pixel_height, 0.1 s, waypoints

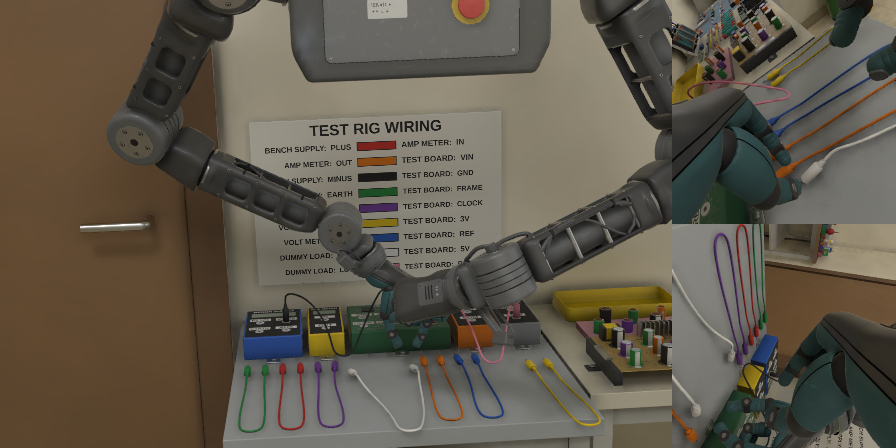R 102 480 1382, -3 50 87, -100 0 -4, 13, tips 15 27 124, 15 67 126, 6 43 74, -10 41 66. L 97 554 1488, -1 100 -1, -100 -1 -5, 7, tips 15 -31 124, 15 -63 125, 7 -43 74, -10 -40 66. Base. Camera 610, -1 23 97, 100 4 0

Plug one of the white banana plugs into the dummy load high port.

R414317130500500500499t500500500i500501499m500500500r500500500 L406339056500500500501t500500500i500500500m500500500r500500500 B500500500
